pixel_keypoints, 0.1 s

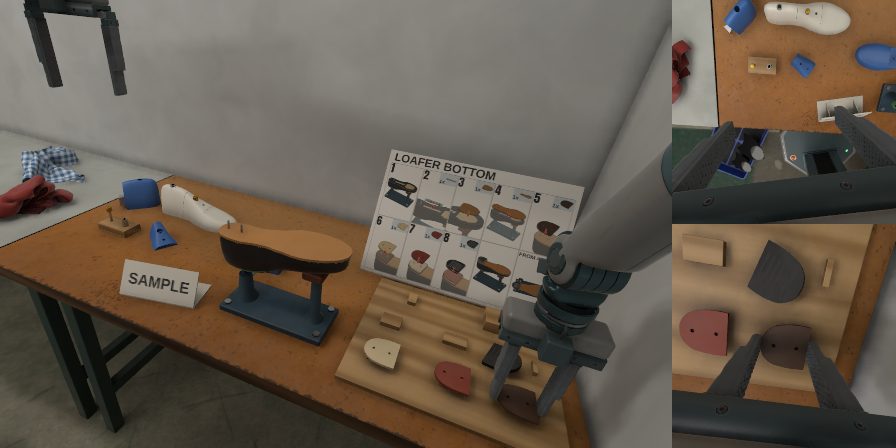R 287 272 571, -8 87 48, 93 24 -28, 59. L -485 -272 706, -9 87 48, 98 15 -10, 128. Base. Camera 521, 9 -87 -48

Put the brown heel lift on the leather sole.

R709665490656735490706761492 L236185500287297500218284500 B500500500
